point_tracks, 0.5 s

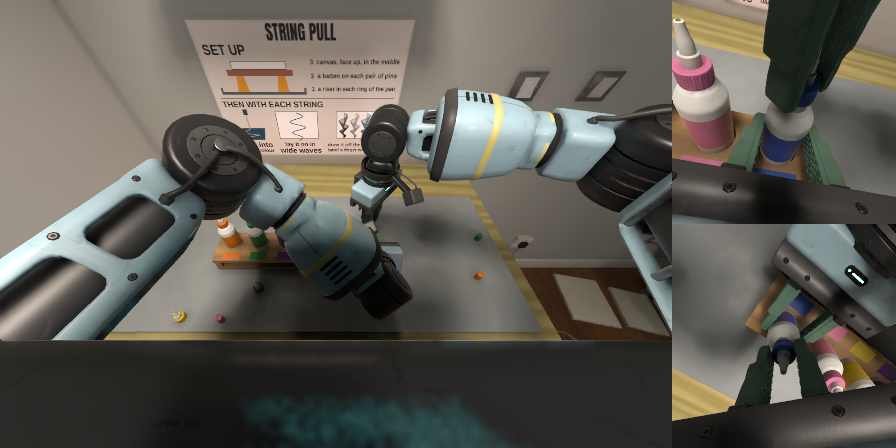R 80 -11 521, -1 64 76, -64 58 -50, 23. L 80 31 568, -1 -39 92, 100 1 1, 38. Base. Head 0 50. Camera 1410, 0 -64 -77
0: (377.0, 176.7, 0.429)
1: (374.5, 212.9, 0.532)
2: (363.9, 223.6, 0.510)
10: (374.5, 261.4, 0.458)
11: (377.8, 235.3, 0.568)
12: (355.0, 235.2, 0.568)
base: (0.000, 0.000, 0.000)
head: (0.001, 0.879)

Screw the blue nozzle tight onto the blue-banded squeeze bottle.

0: (376.4, 178.9, 0.433)
1: (376.0, 217.2, 0.529)
2: (361.3, 221.7, 0.520)
10: (374.5, 261.4, 0.458)
11: (376.9, 235.4, 0.568)
12: (356.0, 235.2, 0.568)
